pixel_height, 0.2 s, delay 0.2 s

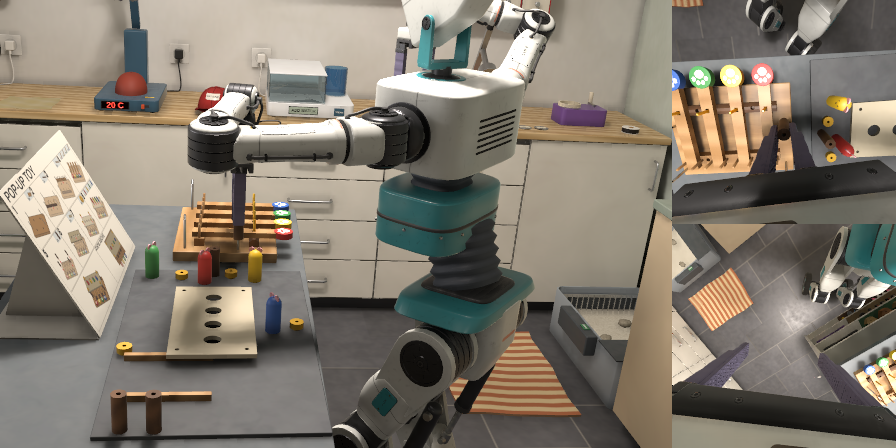R 227 382 2081, 0 100 0, -59 0 -81, 128. L -172 592 1606, 0 100 0, 20 0 -98, 21. Base. Camera 693, 2 35 94, 100 -7 0

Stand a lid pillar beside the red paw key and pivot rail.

R411090312 L237228075500500500479 B500500500
